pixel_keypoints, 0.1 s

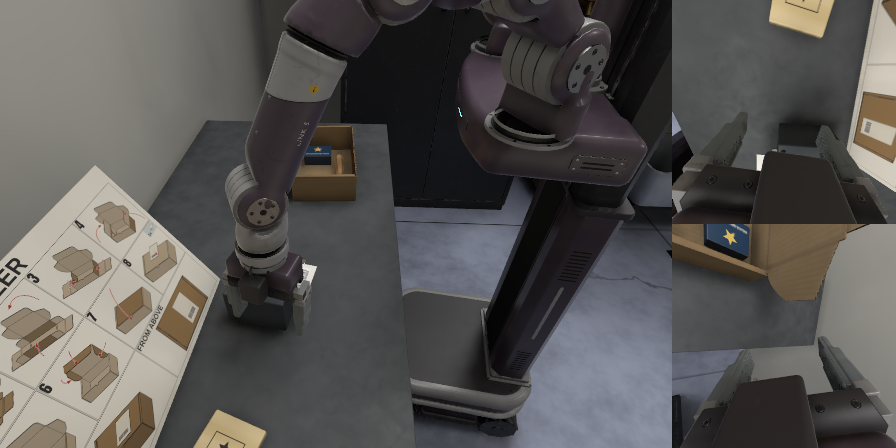R -69 -451 1141, -61 74 27, -69 -32 -65, 88. L -101 140 609, -3 78 63, -95 -22 23, 94. Base. Camera 604, 0 -75 -66

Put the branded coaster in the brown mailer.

R500213500488283500461250500 L409603445385669450453705443 B500500500
